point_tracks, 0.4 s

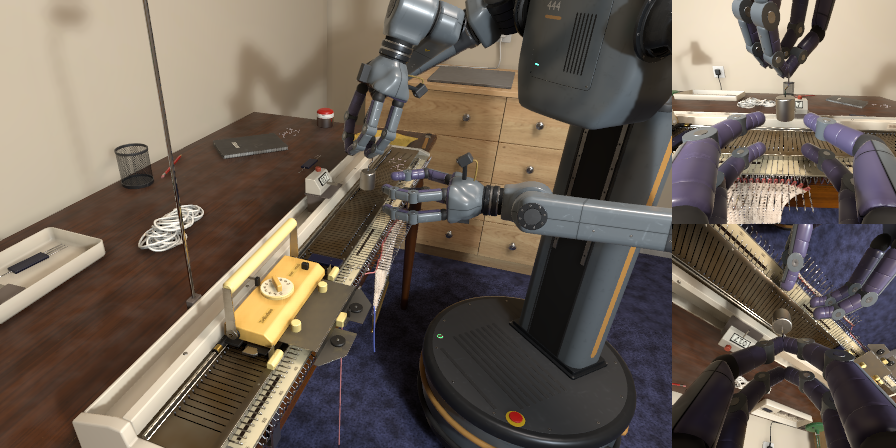R 51 -152 951, -31 88 35, 37 46 -81, 0, tips 22 -5 174, 22 4 174, -22 7 176, -22 -7 176. L 121 -65 985, -94 -11 34, 35 -45 82, 48, tips 22 33 176, 22 -33 176, -22 -33 176, -22 33 176. Camera 1278, 1 -88 -48
0: (381.2, 88.5, 0.909)
1: (358.3, 145.6, 0.960)
2: (362.4, 148.9, 0.943)
3: (0.022, -0.005, 0.174)
4: (0.022, 0.004, 0.174)
5: (-0.022, 0.007, 0.176)
6: (-0.022, -0.007, 0.176)
10: (452.3, 196.4, 0.945)
11: (397.2, 185.2, 1.013)
12: (389.3, 198.1, 0.958)
13: (0.022, 0.033, 0.176)
14: (0.022, -0.033, 0.176)
15: (-0.022, -0.033, 0.176)
16: (-0.022, 0.033, 0.176)

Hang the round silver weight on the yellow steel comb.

0: (381.1, 87.9, 0.909)
1: (358.3, 145.2, 0.960)
2: (362.5, 148.4, 0.943)
3: (0.022, 0.005, 0.170)
4: (0.022, -0.012, 0.166)
5: (-0.022, -0.012, 0.166)
6: (-0.022, 0.012, 0.166)
10: (437.2, 193.9, 0.956)
11: (383.3, 183.5, 1.022)
12: (375.5, 194.8, 0.972)
13: (0.022, 0.030, 0.176)
14: (0.022, -0.028, 0.175)
15: (-0.022, -0.028, 0.175)
16: (-0.022, 0.028, 0.175)
